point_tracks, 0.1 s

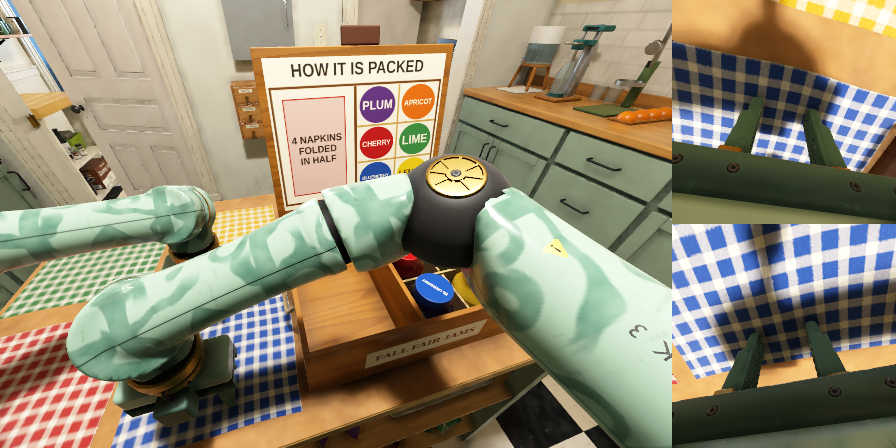R -180 250 358, 0 78 62, 96 -17 21, 45. L -222 148 488, -1 78 62, 96 -17 22, 44. Base. Head 0 38. Camera 437, 0 -79 -62
0: (174.0, 363.2, 0.284)
1: (182.1, 408.2, 0.351)
2: (231.6, 393.6, 0.365)
10: (199.0, 256.5, 0.414)
11: (236.7, 296.7, 0.495)
12: (201.2, 304.5, 0.481)
base: (0.000, 0.000, 0.000)
head: (0.001, 0.665)

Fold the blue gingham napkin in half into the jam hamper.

0: (175.0, 363.8, 0.286)
1: (182.8, 408.4, 0.353)
2: (232.0, 393.8, 0.367)
10: (199.2, 257.9, 0.415)
11: (236.8, 297.8, 0.496)
12: (201.5, 305.5, 0.482)
head: (0.004, 0.664)
